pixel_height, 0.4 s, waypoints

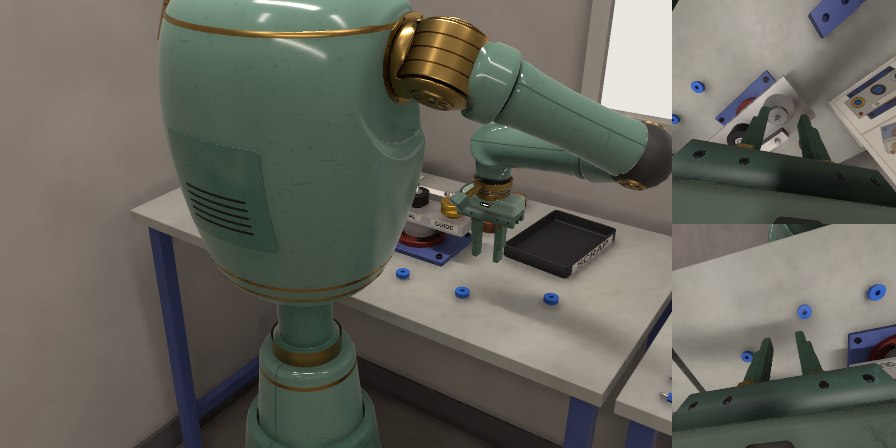R 261 687 1203, 0 100 0, -80 0 61, 32. L 71 633 1504, 0 100 1, 1 -1 100, 40. Base. Camera 798, -1 46 89, 100 3 0

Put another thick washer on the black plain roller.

R486251111500500500500 L321172120499492500506 B500500500
